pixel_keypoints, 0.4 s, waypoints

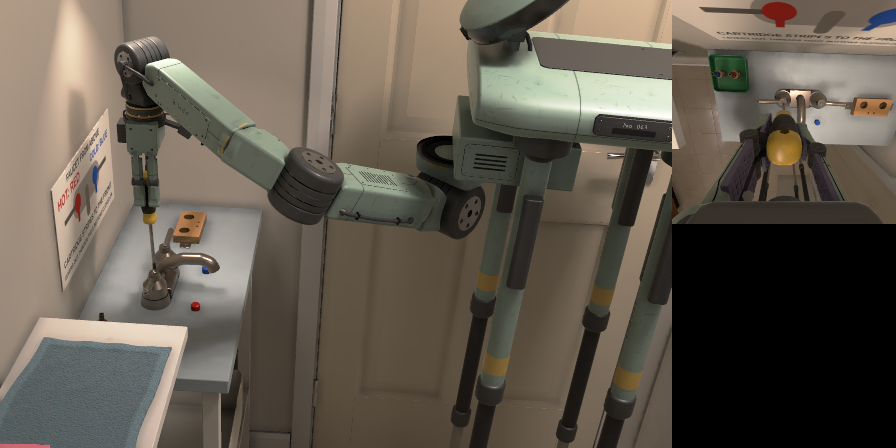R -337 -59 1516, -6 87 49, -1 -49 87, 31. Camera 954, 6 -87 -49

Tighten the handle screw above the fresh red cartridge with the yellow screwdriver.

R309360498321456506305446490
